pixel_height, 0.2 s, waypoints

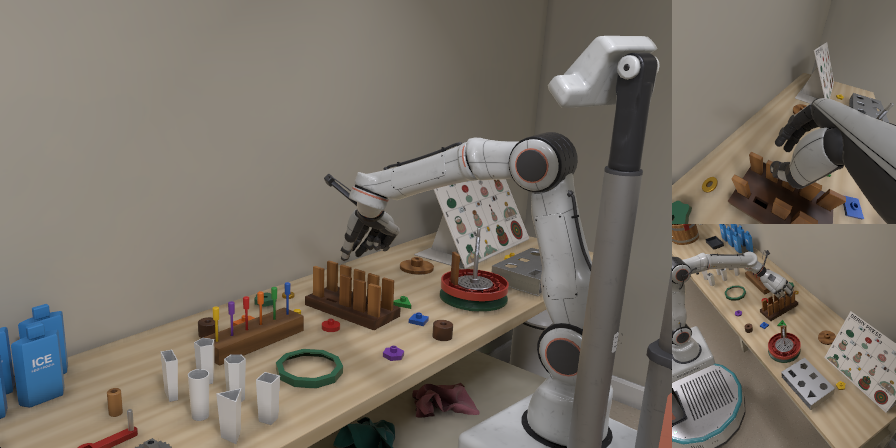R 52 584 1690, -36 88 30, 56 -5 83, 29, tips 21 42 177, 33 92 178, 9 92 178, -14 57 94, -30 56 84. Base. Camera 734, 1 29 96, 100 -2 0

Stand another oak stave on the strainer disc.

R346253140497511504499t500500500m500499500r500500499l500500500 B500500500
